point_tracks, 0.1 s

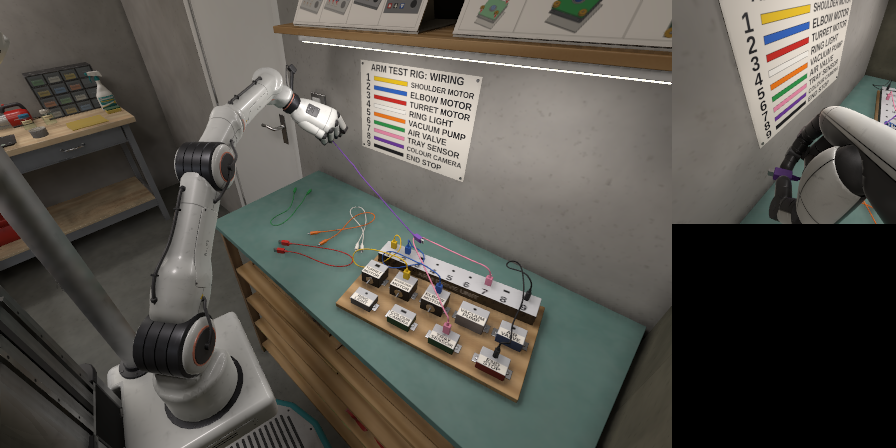R -16 -319 1193, 23 29 93, 91 26 -31, 0, tips 24 54 154, 26 81 157, 9 65 88, -15 62 79, -32 60 72. Base. Camera 731, -7 -80 -60
0: (321.7, 113.9, 1.082)
1: (328.0, 133.4, 1.196)
2: (333.1, 134.4, 1.190)
3: (0.024, 0.054, 0.154)
4: (0.026, 0.081, 0.157)
5: (0.009, 0.065, 0.088)
6: (-0.015, 0.062, 0.079)
7: (-0.032, 0.060, 0.072)
base: (0.000, 0.000, 0.000)

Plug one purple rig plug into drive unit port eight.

0: (321.7, 113.9, 1.082)
1: (328.0, 133.4, 1.196)
2: (333.0, 134.4, 1.190)
3: (0.027, 0.062, 0.150)
4: (0.028, 0.071, 0.152)
5: (0.009, 0.064, 0.088)
6: (-0.015, 0.062, 0.077)
7: (-0.031, 0.060, 0.072)
